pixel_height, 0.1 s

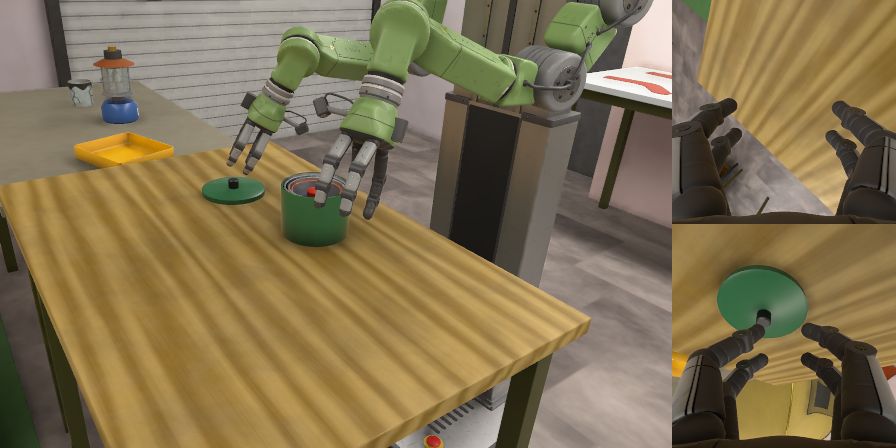R -182 403 1115, -47 88 -3, 6 0 -100, 37, tips 19 -27 146, 18 26 147, -18 27 146, -18 -27 147. L 29 321 722, -26 90 -36, 33 43 84, 99, tips 19 58 146, 18 -57 147, -18 -57 147, -18 58 147. Camera 490, 2 44 90, 100 -4 0

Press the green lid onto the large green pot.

R237162077500514500499i500500500m500500500r500499500 L345204169500500500501i500500500m500500500r500500500
